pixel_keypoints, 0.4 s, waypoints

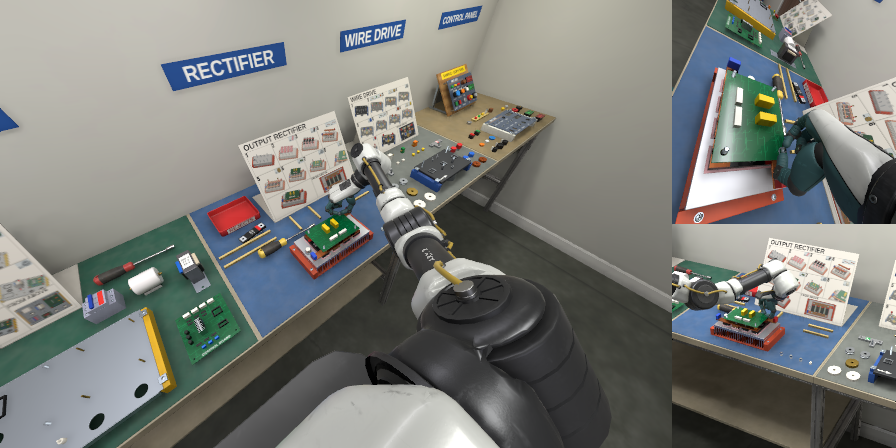R 9 -34 860, -8 68 73, -98 8 -18, 3, tips 18 34 106, 18 58 107, 7 45 64, -10 42 56, -22 41 52. Base. Head -39 48. Camera 698, 0 -67 -75

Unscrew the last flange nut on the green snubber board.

R505446502506484503498486501t499495501i499503500m500500500r500500500l500500500 B500500500
